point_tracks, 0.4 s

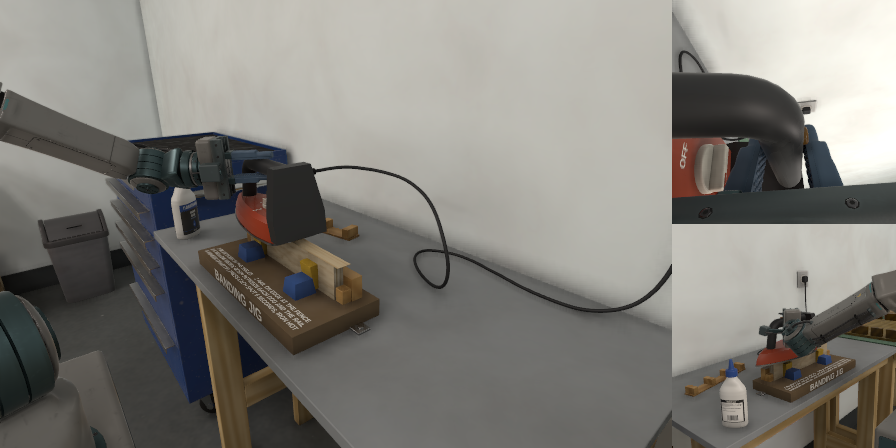R -128 -109 750, 100 -4 -5, -5 -93 -36, 29. Base. Camera 364, -2 -94 -34
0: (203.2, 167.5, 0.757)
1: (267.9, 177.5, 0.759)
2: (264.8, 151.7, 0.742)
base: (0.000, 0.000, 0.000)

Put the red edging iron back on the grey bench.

0: (202.4, 160.8, 0.752)
1: (266.5, 163.2, 0.749)
2: (265.2, 152.2, 0.742)
